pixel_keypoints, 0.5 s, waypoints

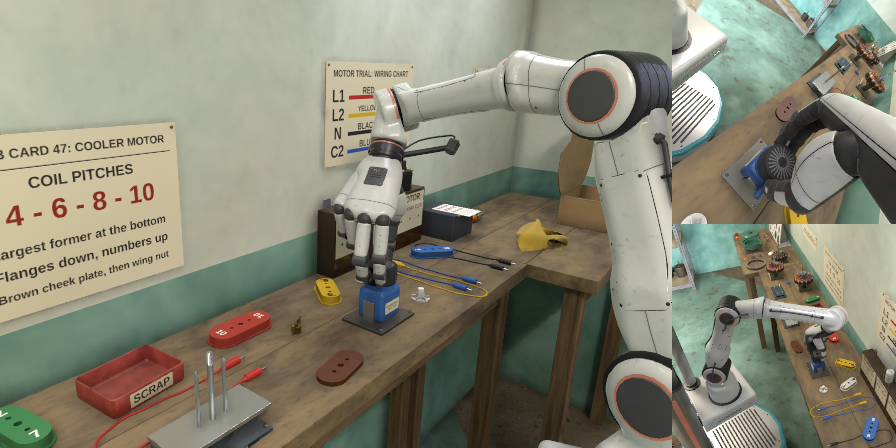R 80 77 949, 0 92 40, -39 37 -85, 49, tips 22 30 176, 34 101 178, 8 99 177, -15 61 79, -31 60 72. Camera 448, 2 -96 -29

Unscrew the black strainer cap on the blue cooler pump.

R544469500551549500535574498t500498500i500501500m500501500r500500500l501500500
